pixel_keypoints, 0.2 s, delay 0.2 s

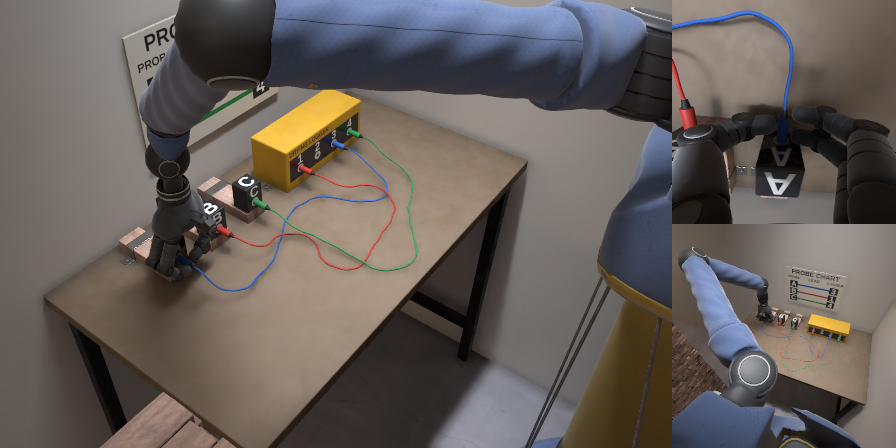R -298 83 1310, -2 76 66, -56 53 -63, 17, tips 0 -21 158, 15 18 159, -15 19 160. Base. Camera 979, 1 -75 -66

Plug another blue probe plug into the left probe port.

R344489496360548498344567494t500496501i500504500m500504500 B500500500
